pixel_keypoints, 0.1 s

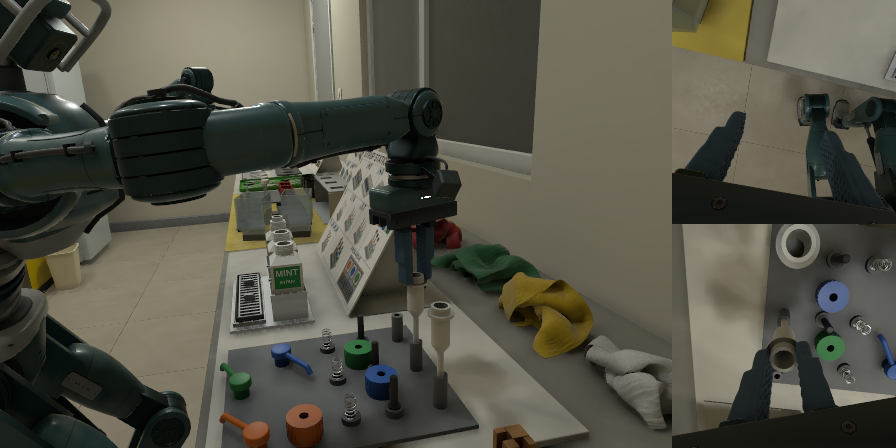R 107 65 618, 6 97 24, -86 18 -48, 22. L -321 -144 1149, 6 96 26, 19 24 -95, 65. Base. Camera 392, -5 -97 -26

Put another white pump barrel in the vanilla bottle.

R575407489588535488566543491 L366341500
